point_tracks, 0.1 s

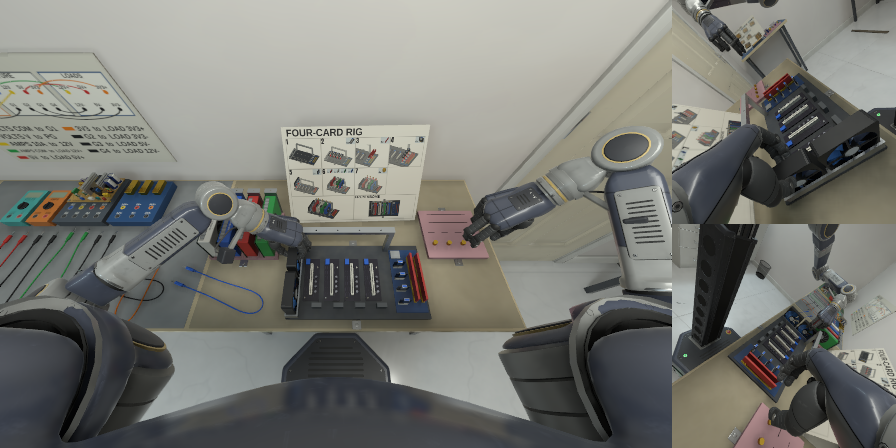R 332 32 501, 0 53 85, -98 15 -10, 38, tips 15 20 124, 24 73 126, 7 73 126, -10 40 66, -21 39 60. L -116 78 600, 1 55 84, -100 1 0, 20, tips 15 -30 124, 24 -65 125, 7 -65 125, -10 -42 56, -22 -41 51. Base. Head 0 57. Camera 646, 0 -54 -84
0: (521.3, 204.8, 0.400)
1: (495.3, 235.1, 0.504)
2: (471.5, 239.1, 0.499)
3: (0.015, 0.020, 0.124)
4: (0.024, 0.073, 0.126)
5: (0.007, 0.073, 0.126)
6: (-0.010, 0.040, 0.066)
7: (-0.021, 0.039, 0.060)
10: (282.4, 228.5, 0.500)
11: (284.2, 252.2, 0.600)
12: (299.0, 252.0, 0.600)
13: (0.015, -0.030, 0.124)
14: (0.024, -0.065, 0.125)
15: (0.007, -0.065, 0.125)
16: (-0.010, -0.042, 0.056)
17: (-0.022, -0.041, 0.051)
base: (0.000, 0.000, 0.000)
head: (-0.001, 0.999)

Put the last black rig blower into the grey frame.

0: (521.2, 204.7, 0.400)
1: (495.3, 235.0, 0.504)
2: (471.4, 239.0, 0.499)
6: (-0.010, 0.040, 0.065)
7: (-0.022, 0.039, 0.059)
10: (282.2, 228.5, 0.499)
11: (286.4, 252.1, 0.600)
12: (296.4, 252.0, 0.600)
13: (0.015, -0.029, 0.124)
16: (-0.011, -0.042, 0.057)
17: (-0.021, -0.041, 0.051)
head: (-0.003, 0.998)
